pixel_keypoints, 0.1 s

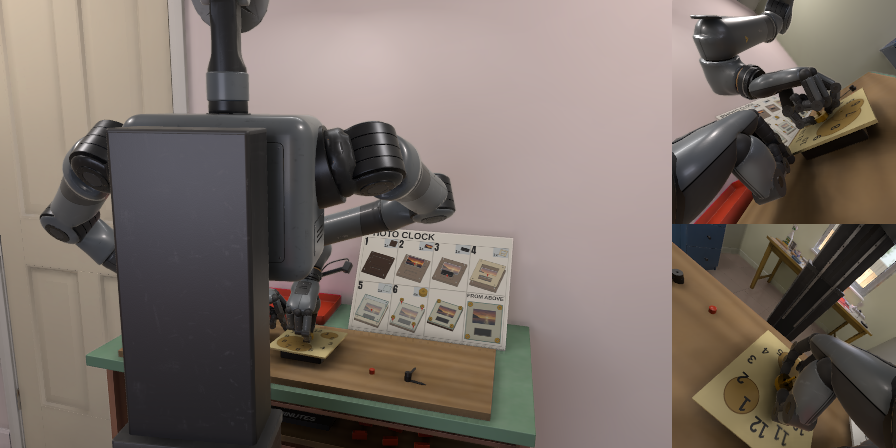R -68 269 1290, -1 98 22, -26 21 -94, 10, tips 17 27 108, 25 63 109, 6 45 64, -13 42 57. L -128 254 1367, 60 76 24, -79 62 3, 0, tips 23 -44 81, 23 -47 124, 6 -44 75, -13 -40 67. Base. Camera 1406, 1 -98 -21

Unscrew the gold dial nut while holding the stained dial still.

R469597498469666495470671502t501507497i499491496m500500500r500499501 L418598500t500500500i500499500m500500500r500500500 B500500500
